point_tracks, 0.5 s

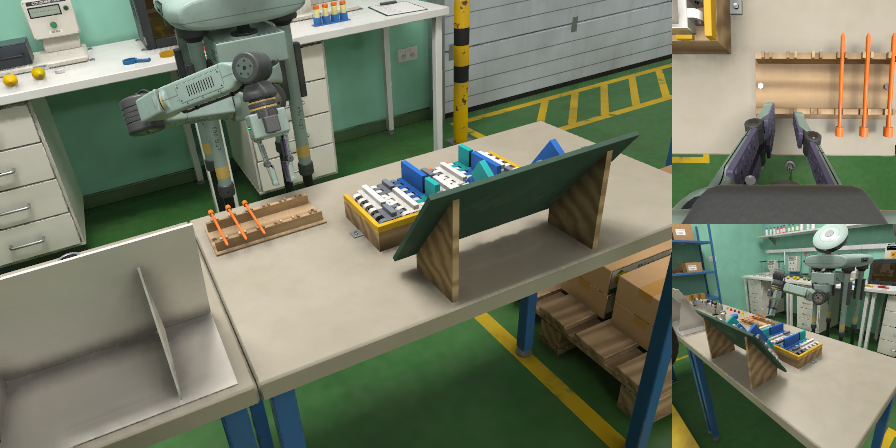R -124 -110 1271, 24 95 20, -91 29 -29, 24. Base. Camera 1462, -10 -86 -51
0: (266.7, 122.9, 1.248)
1: (289.7, 172.3, 1.277)
2: (271.6, 177.4, 1.265)
base: (0.000, 0.000, 0.000)

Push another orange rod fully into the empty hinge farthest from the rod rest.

0: (227.0, 135.9, 1.245)
1: (250.6, 185.2, 1.275)
2: (232.1, 190.3, 1.263)
